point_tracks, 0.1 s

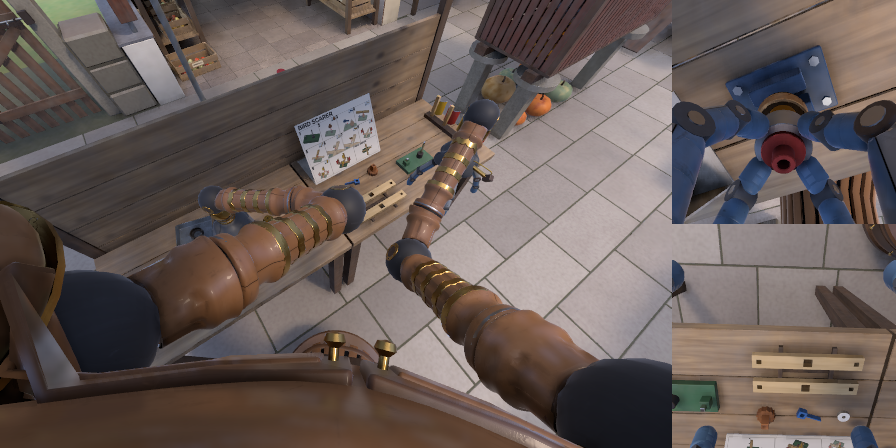R 372 -136 909, 0 49 87, -99 -13 8, 195, tips 0 -110 179, 109 0 179, 0 109 179, -109 0 179. L -357 67 1006, 1 49 87, 53 -74 41, 39, tips 0 29 179, 30 0 178, 0 -30 178, -29 0 179. Base. Camera 1057, 0 -49 -87
0: (454.6, 160.2, 0.804)
1: (472.5, 187.9, 0.901)
2: (409.9, 180.4, 0.917)
3: (0.000, -0.110, 0.179)
4: (0.109, 0.000, 0.179)
5: (0.000, 0.109, 0.179)
6: (-0.109, 0.000, 0.179)
10: (232.1, 225.3, 0.901)
11: (248.1, 234.5, 1.018)
12: (237.7, 246.2, 0.994)
13: (0.000, 0.029, 0.179)
14: (0.030, 0.000, 0.178)
15: (0.000, -0.030, 0.178)
16: (-0.029, 0.000, 0.179)
base: (0.000, 0.000, 0.000)

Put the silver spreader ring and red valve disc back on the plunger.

0: (454.7, 160.2, 0.804)
1: (472.6, 188.0, 0.900)
2: (410.0, 180.5, 0.917)
10: (233.0, 226.8, 0.909)
11: (247.5, 237.1, 1.023)
12: (239.8, 245.8, 1.005)
13: (0.000, 0.017, 0.173)
14: (0.014, 0.000, 0.171)
15: (-0.002, -0.011, 0.170)
16: (-0.011, 0.000, 0.170)
